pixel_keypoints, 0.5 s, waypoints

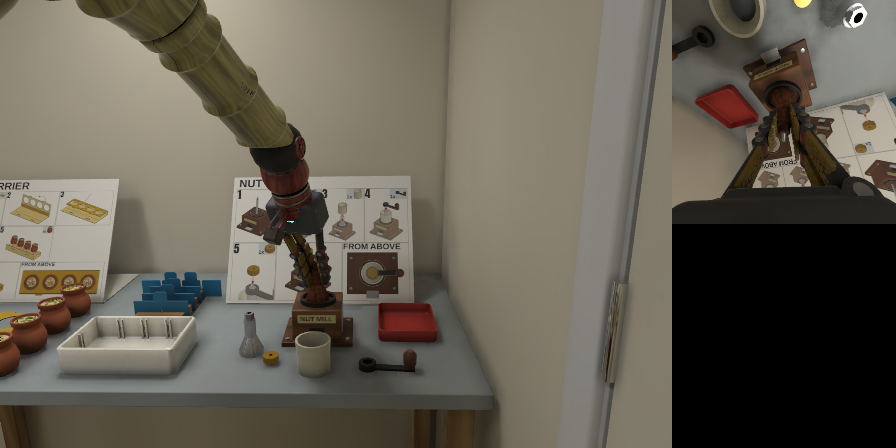R -36 93 929, 19 76 62, -92 -8 38, 19. Camera 444, -2 -97 -25

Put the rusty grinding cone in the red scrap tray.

R467417473489499476475496473
